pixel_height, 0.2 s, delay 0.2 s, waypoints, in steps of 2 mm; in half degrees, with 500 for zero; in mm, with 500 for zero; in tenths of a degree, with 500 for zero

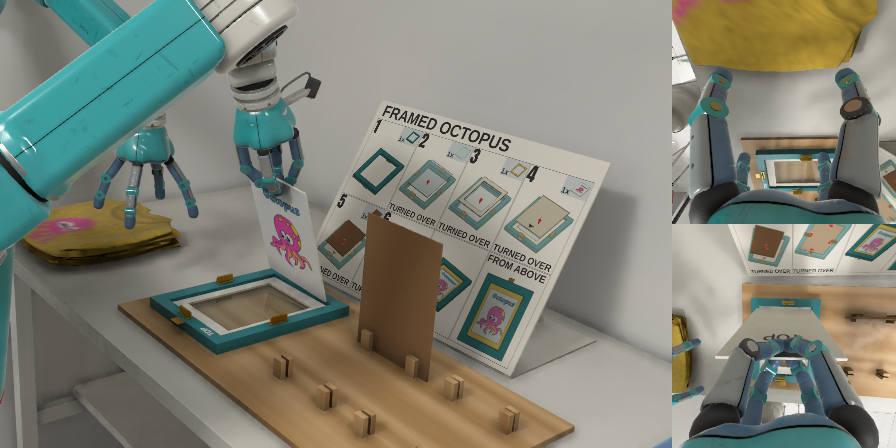R -55 346 1152, 22 93 28, -4 30 -95, 3, tips 0 -8 122, 7 0 123, 0 9 122, -8 0 122. L -259 435 1287, 0 100 0, 11 0 99, 126, tips 0 72 123, 73 0 123, 0 -73 123, -73 0 123. Base. Camera 1300, 2 33 95, 100 -7 0

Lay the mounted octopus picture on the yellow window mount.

R279188474501499500497t500509494i483500490m500485491r514500491 L145205432t500500500m500499500 B499500500
